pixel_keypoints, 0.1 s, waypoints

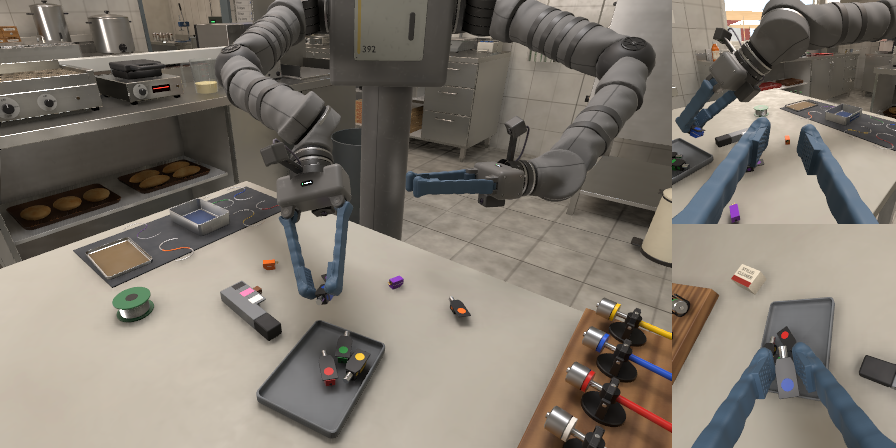R -21 81 523, 8 93 -35, -94 19 29, 18. L 139 -68 675, -99 6 -9, -11 -31 95, 28. Camera 415, -1 -88 -47

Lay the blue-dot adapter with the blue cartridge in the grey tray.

R466512487475637465459640447 L648433500576435500585444501
